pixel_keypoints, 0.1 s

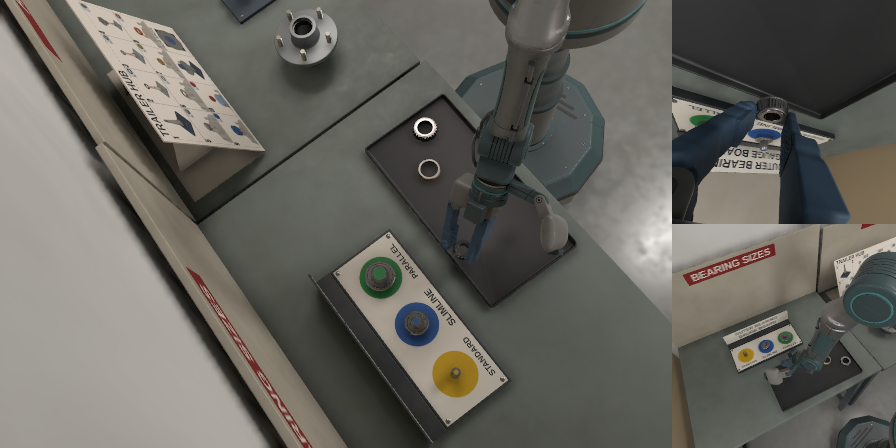R 250 56 1208, -11 79 61, 77 46 -45, 35. Camera 1254, -14 -30 -94

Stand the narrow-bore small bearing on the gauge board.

R646501475621569474641585478
